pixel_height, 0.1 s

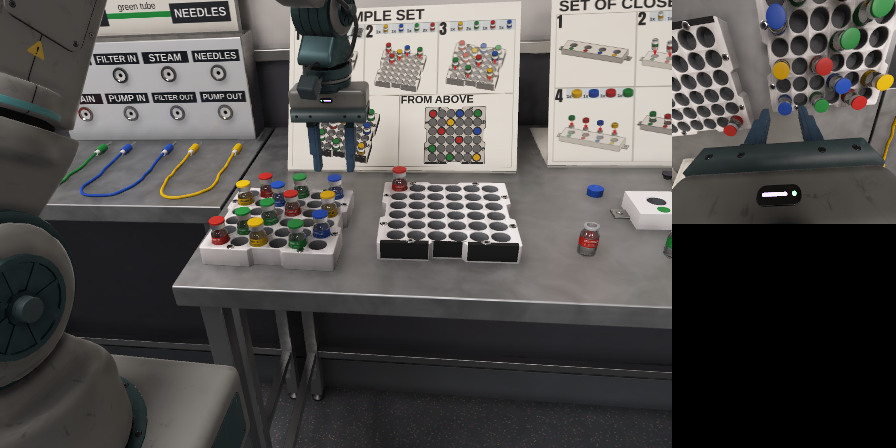R -24 338 747, 0 100 0, -98 0 18, 40. Base. Camera 426, -3 51 86, 100 6 0

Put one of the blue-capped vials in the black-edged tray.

R333165083 B500500500
